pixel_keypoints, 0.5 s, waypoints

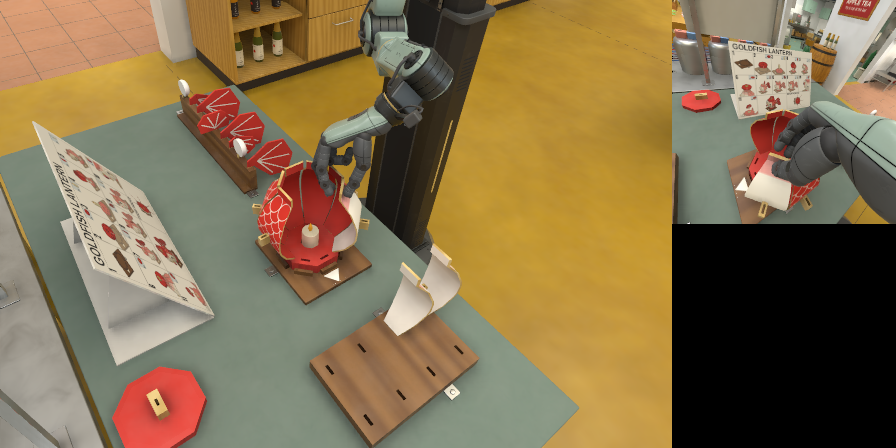R 6 -72 909, -13 88 46, -98 -19 10, 16, tips 19 38 149, 31 73 150, 8 73 150, -13 49 77. Base. Camera 1584, 6 -68 -73

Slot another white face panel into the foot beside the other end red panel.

R511328449517424461495423453t500500500i500500500m500500500r500499503 B500500500
